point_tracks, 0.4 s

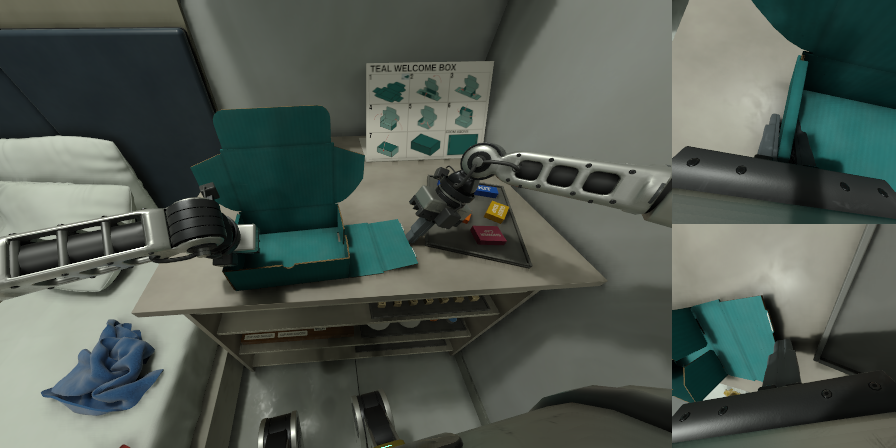R 178 29 526, -40 68 62, 91 20 37, 0. L -211 55 498, -13 26 96, 99 -5 15, 13. Base. Head -11 46. Camera 417, 0 -70 -72
0: (447.2, 197.4, 0.452)
1: (407.5, 234.7, 0.523)
2: (414.2, 236.3, 0.530)
10: (220.5, 237.2, 0.383)
11: (247.7, 247.2, 0.501)
12: (232.2, 248.2, 0.496)
base: (0.000, 0.000, 0.000)
head: (-0.199, 0.800)

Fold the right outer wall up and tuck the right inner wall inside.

0: (454.0, 196.2, 0.455)
1: (404.1, 228.5, 0.507)
2: (409.2, 231.8, 0.518)
10: (225.9, 244.5, 0.399)
11: (248.4, 253.1, 0.516)
12: (234.9, 253.8, 0.511)
head: (-0.198, 0.799)
